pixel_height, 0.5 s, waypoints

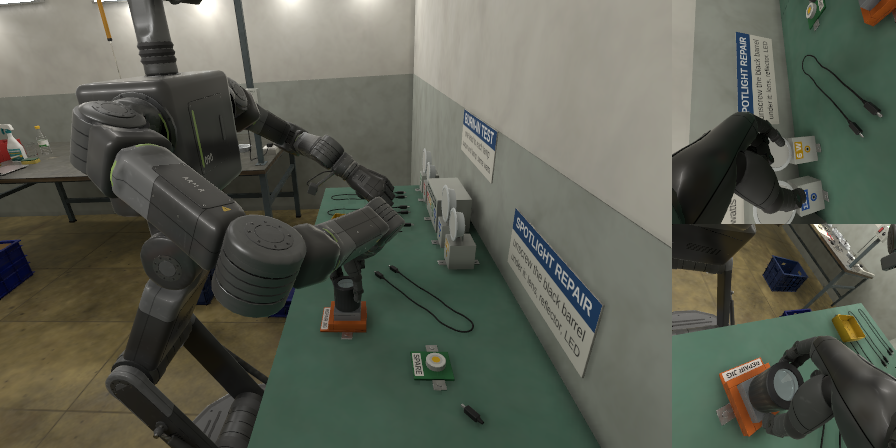R -4 494 718, 0 100 -2, -50 1 86, 64, tips 15 7 124, 24 86 125, 6 86 125, -10 40 66, -21 39 59. L 111 415 968, 55 77 32, -51 0 86, 41, tips 15 -8 125, 15 -85 125, 6 -44 74, -10 -40 66, -21 -39 60. Base. Camera 587, -3 42 91, 100 6 0

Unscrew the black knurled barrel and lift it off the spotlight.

R345286094501611499499t500500500i500500500m500500500r500500500l500500500 L384208173500500500499t500499500i500500500m500500501r500500500l500500499
